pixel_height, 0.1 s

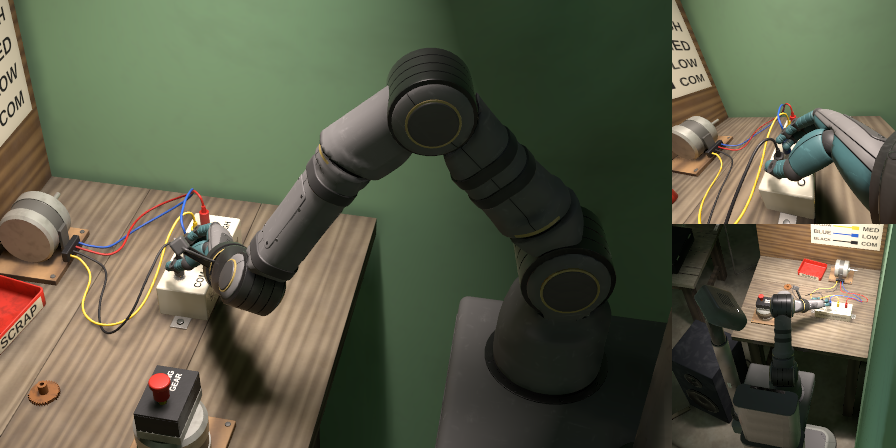R -213 874 1038, -76 58 31, 34 -6 94, 26, tips 13 20 105, 18 58 105, 4 59 105. Base. Camera 960, 0 62 78, 100 0 0

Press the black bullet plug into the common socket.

R177250094490497472499t500500500i500500500m500501500 B500500500
